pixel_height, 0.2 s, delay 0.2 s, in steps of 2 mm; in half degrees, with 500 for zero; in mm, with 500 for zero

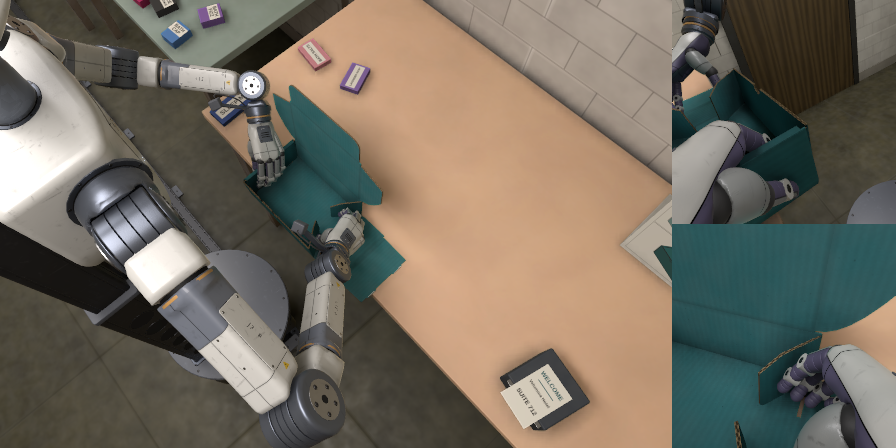R -90 1095 443, -37 84 40, 73 0 69, 61, tips 15 9 124, 22 85 126, 4 85 125, -13 86 122, -28 89 109. L -281 1106 593, -27 90 -35, -47 20 86, 3, tips 19 -55 122, 21 -75 125, 4 -70 125, -13 -66 121, -27 -68 109. Camera 1933, -7 92 38, 100 7 0

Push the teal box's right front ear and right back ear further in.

R329223418496501496535t502468494i500528494m500520500r500519500l500514494 L256176408498501508497t499484492i500513498m500505499r500501500l499500500
